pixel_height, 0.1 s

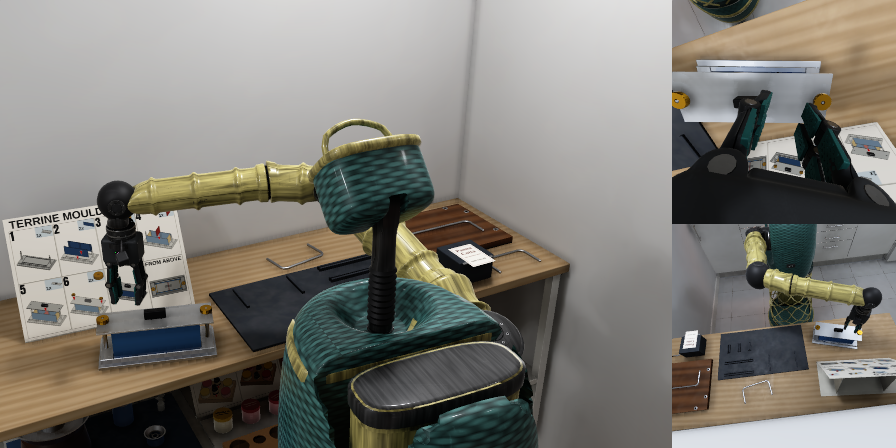R -464 911 1537, 0 100 0, -100 0 6, 42. Base. Camera 1073, 1 43 90, 100 -1 0

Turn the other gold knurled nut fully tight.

R121292162500469500500 B500500500
